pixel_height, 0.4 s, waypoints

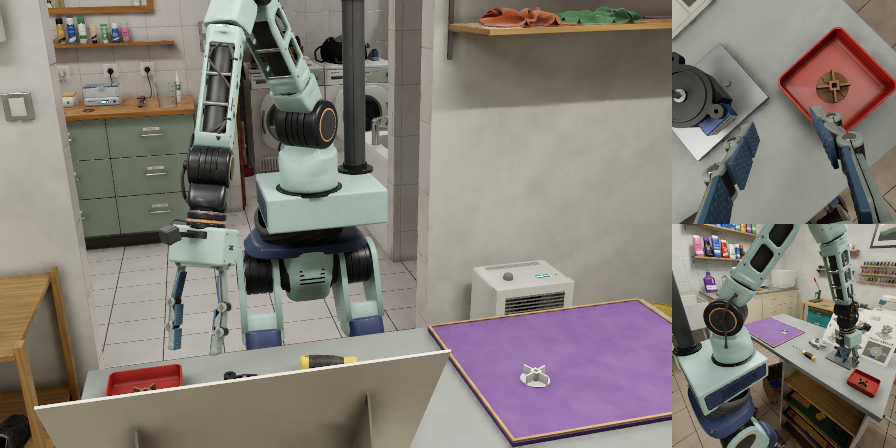R -238 533 950, -10 93 -36, -97 -1 26, 60. Base. Camera 636, -1 34 94, 100 2 0

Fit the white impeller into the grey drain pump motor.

R295319128501469499503 B500500500
